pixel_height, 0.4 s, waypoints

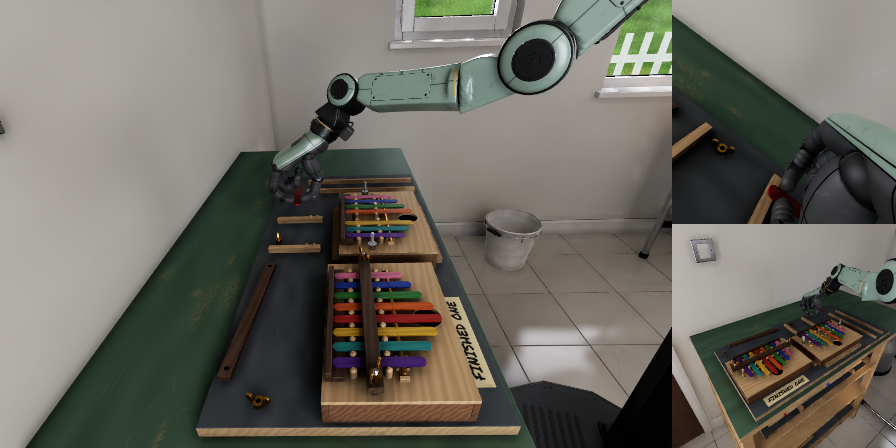R -101 371 738, 0 100 -7, -100 -1 -6, 0, tips 22 41 129, 25 69 130, 8 52 83, -13 48 74. Camera 434, -1 50 86, 100 3 0

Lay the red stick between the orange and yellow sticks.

R316186109506461502499t500504499i501496498m500501496r500501497
